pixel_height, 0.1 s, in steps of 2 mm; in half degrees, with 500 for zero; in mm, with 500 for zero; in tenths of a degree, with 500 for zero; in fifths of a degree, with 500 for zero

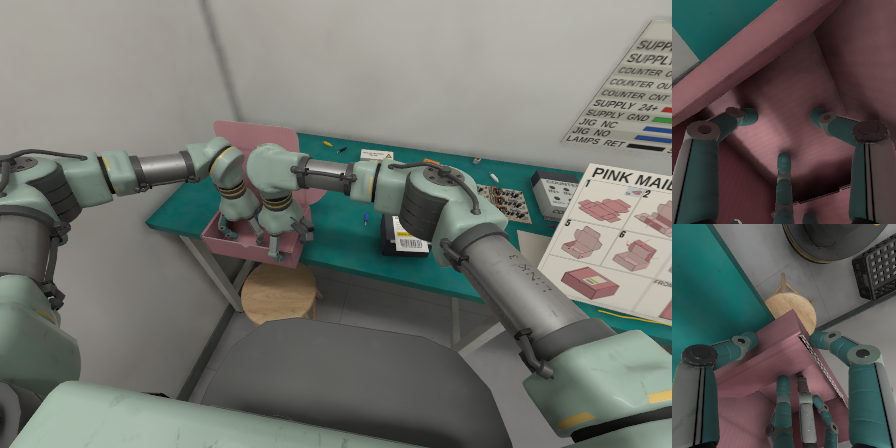R -123 513 377, -4 100 4, -97 -3 -26, 66, tips 0 -41 147, 36 21 147, -35 19 146. L -242 558 450, 0 100 -1, 23 1 97, 67, tips 0 41 146, 36 -21 146, -36 -21 146. Base. Head 9 49. Camera 1375, 0 76 65, 100 0 0

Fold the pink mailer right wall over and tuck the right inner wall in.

R285242430500500500498t500501500i497498500m500501500 L250233403501500500506t500501501i503501502m494498502 B500500500
